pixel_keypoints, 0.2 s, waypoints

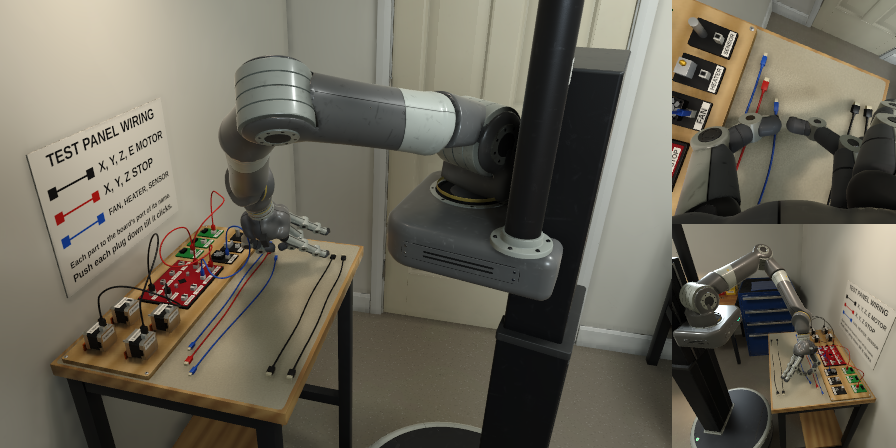R -145 61 1319, 11 53 84, 99 -11 -6, 5, tips 0 -16 158, 30 122 159, 0 13 160, -30 117 164. Base. Camera 694, -1 -89 -45

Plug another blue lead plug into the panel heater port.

R428498502432537502445534502t500500501i500504496m500500500r500504496 B500500500
